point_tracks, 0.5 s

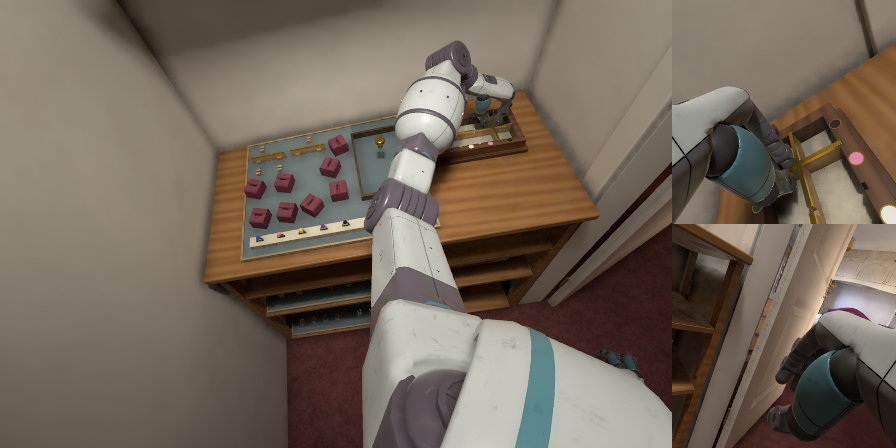R 629 343 828, 32 -4 95, 47 -86 -20, 30, tips 21 33 154, 30 83 155, 6 83 154. L 450 -298 1004, 28 48 83, -95 26 17, 0, tips 21 -47 153, 31 -65 155, 6 -68 154. Base. Camera 1604, -18 -52 -83
0: (621.1, 391.6, 0.714)
1: (591.5, 374.2, 0.833)
2: (604.4, 358.1, 0.823)
3: (0.021, 0.033, 0.154)
4: (0.030, 0.083, 0.155)
5: (0.006, 0.083, 0.154)
10: (494.5, 86.5, 0.904)
11: (486.8, 121.1, 1.005)
12: (493.9, 119.0, 1.002)
13: (0.021, -0.047, 0.153)
14: (0.031, -0.065, 0.155)
15: (0.006, -0.068, 0.154)
base: (0.000, 0.000, 0.000)

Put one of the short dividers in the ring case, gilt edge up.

0: (621.1, 391.6, 0.714)
1: (591.5, 374.2, 0.833)
2: (604.4, 358.0, 0.823)
10: (494.5, 87.8, 0.903)
11: (486.7, 121.5, 1.006)
12: (493.8, 119.4, 1.003)
13: (0.025, -0.060, 0.148)
14: (0.029, -0.055, 0.151)
15: (0.006, -0.064, 0.153)
